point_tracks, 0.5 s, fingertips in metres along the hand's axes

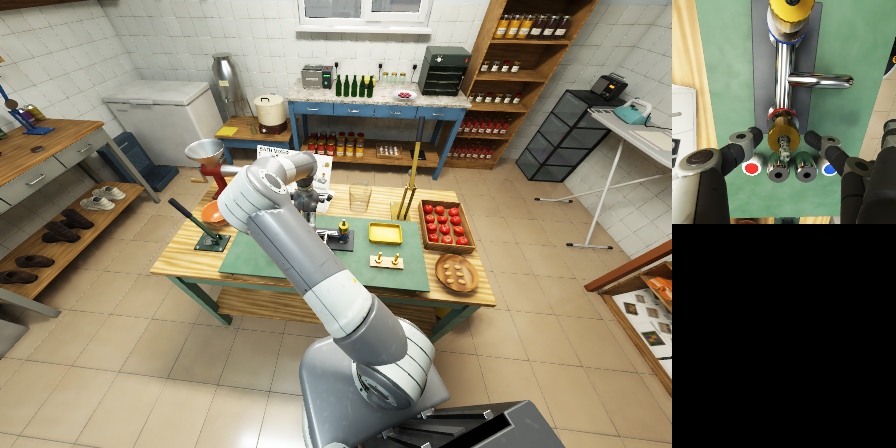R -116 -11 973, 0 69 73, -10 72 -68, 56, tips 0 -41 176, 30 124 157, 0 38 178, -30 122 160. Base. Head -19 49. Camera 897, 0 -66 -75
0: (305.8, 199.4, 0.886)
1: (309.9, 214.5, 0.999)
2: (306.7, 226.9, 0.948)
3 thumb: (0.000, -0.041, 0.176)
4 index: (0.030, 0.124, 0.157)
5 middle: (0.000, 0.038, 0.178)
6 ring: (-0.030, 0.122, 0.160)
base: (0.000, 0.000, 0.000)
head: (-0.334, 0.855)

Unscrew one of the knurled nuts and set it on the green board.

0: (305.9, 199.5, 0.886)
1: (310.9, 214.8, 0.998)
2: (305.6, 226.6, 0.949)
3 thumb: (0.000, -0.039, 0.176)
5 middle: (0.000, 0.036, 0.178)
6 ring: (-0.030, 0.125, 0.157)
head: (-0.332, 0.857)
